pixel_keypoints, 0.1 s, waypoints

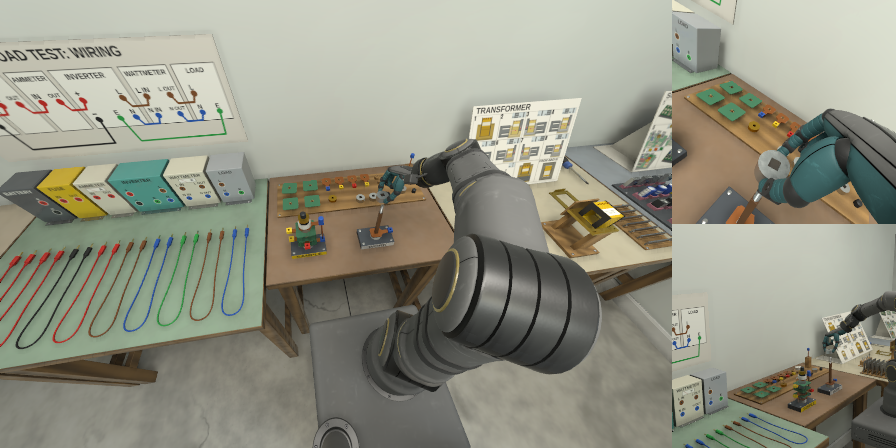R 129 -78 601, -37 64 67, -27 -76 58, 16, tips 13 20 104, 14 58 105, 6 38 53. Base. Head -10 52. Camera 613, 0 -62 -79

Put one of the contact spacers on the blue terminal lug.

R573405506549465509546458494t501511498i501489498m500500501 B500500500
